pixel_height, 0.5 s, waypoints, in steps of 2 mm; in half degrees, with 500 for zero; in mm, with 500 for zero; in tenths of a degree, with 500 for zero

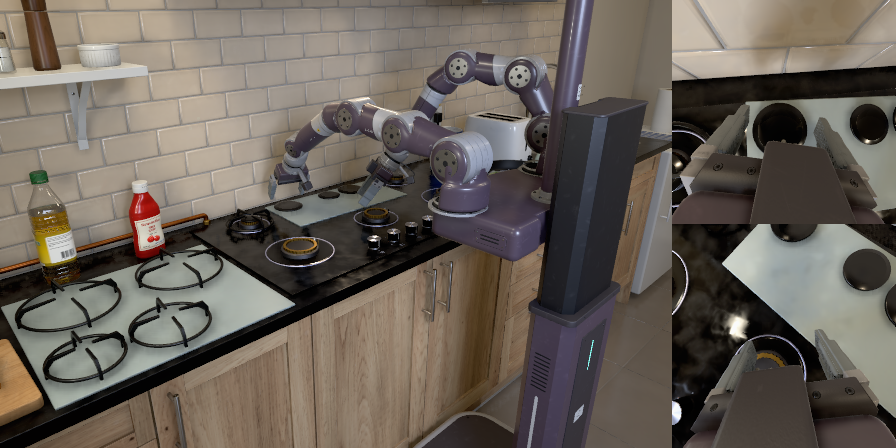R 76 548 1565, -58 81 0, 0 1 100, 84. L -171 548 1628, -25 82 51, 90 0 43, 94. Base. Camera 1523, -1 38 93, 100 2 0

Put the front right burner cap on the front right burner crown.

R335184488501528504500 L286193483501500501500 B500500500
